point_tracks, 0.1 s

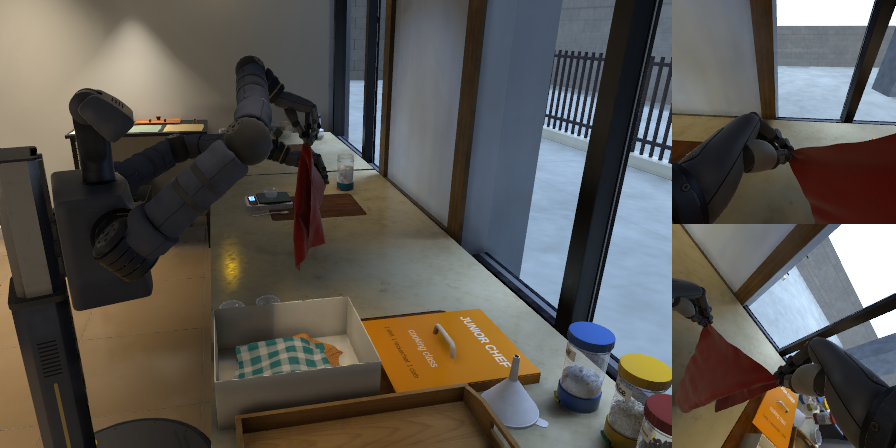R -76 -218 1345, 23 95 20, 90 -28 33, 0, tips 13 46 125, 22 50 126, 4 51 127, -12 47 122, -28 49 109. L -41 -128 1581, 51 85 -14, -80 41 -44, 0, tips 15 -46 125, 22 -56 127, 4 -45 125, -13 -47 122, -28 -48 110. Base. Camera 707, 1 -94 -35
0: (294.7, 93.1, 1.321)
1: (302.4, 140.2, 1.341)
2: (309.4, 138.5, 1.348)
3: (0.013, 0.046, 0.125)
4: (0.022, 0.050, 0.126)
5: (0.004, 0.051, 0.127)
6: (-0.012, 0.047, 0.122)
7: (-0.028, 0.049, 0.109)
10: (302.0, 148.5, 1.598)
11: (318.9, 182.3, 1.577)
12: (324.2, 179.8, 1.585)
13: (0.015, -0.046, 0.125)
14: (0.022, -0.056, 0.127)
15: (0.004, -0.045, 0.125)
16: (-0.013, -0.047, 0.122)
17: (-0.028, -0.048, 0.110)
base: (0.000, 0.000, 0.000)

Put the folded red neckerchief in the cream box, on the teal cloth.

0: (293.4, 97.5, 1.309)
1: (298.7, 145.1, 1.339)
2: (305.9, 143.5, 1.345)
3: (0.016, 0.063, 0.118)
4: (0.020, 0.042, 0.122)
5: (0.005, 0.044, 0.123)
10: (305.8, 143.8, 1.597)
11: (320.0, 179.1, 1.581)
12: (325.6, 176.9, 1.588)
13: (0.016, -0.063, 0.118)
14: (0.020, -0.043, 0.122)
15: (0.004, -0.043, 0.124)
16: (-0.013, -0.048, 0.122)
17: (-0.028, -0.049, 0.110)
